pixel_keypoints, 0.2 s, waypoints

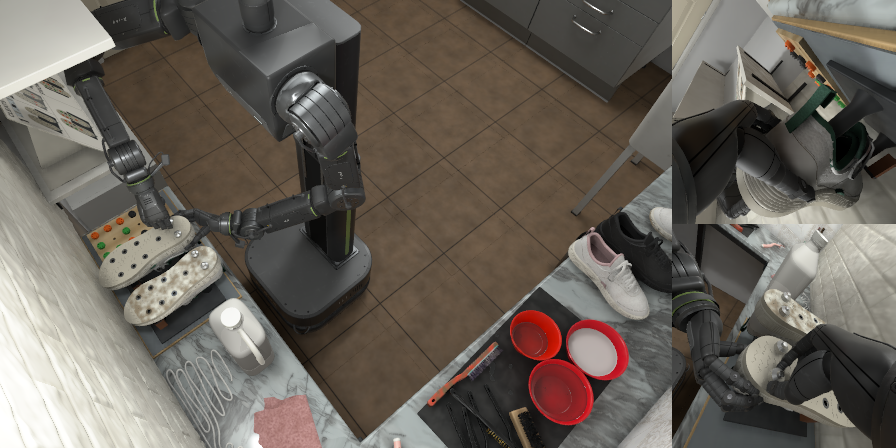R -441 -6 1248, 4 45 89, 40 81 -43, 8, tips 14 24 105, 14 52 105, 5 38 59, -9 35 52, -18 34 47. L -429 29 1297, -78 50 -37, 62 69 -38, 66, tips 13 7 104, 18 -70 106, 3 -73 106, -10 -75 103, -22 -72 92. Base. Camera 1271, 0 -49 -87

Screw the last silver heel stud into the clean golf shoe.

R315461500332487501334503498t500496500i501504500m500500500r500500500l500500500 L382482500349528502337501498t498467502i500520497m500515497r501505500l500502500 B500500500
